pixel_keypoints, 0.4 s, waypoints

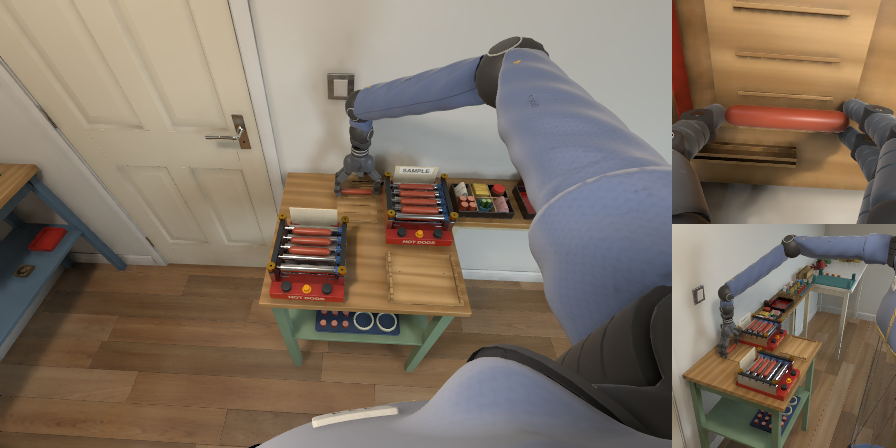R 82 -132 1185, 0 63 78, -100 -3 3, 120, tips 0 -72 177, 15 71 178, -15 71 178. Base. Head -19 51. Camera 868, 0 -63 -78

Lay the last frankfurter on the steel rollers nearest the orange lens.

R522396459537436463504434462t500506501i500495501m500495501 B500500500
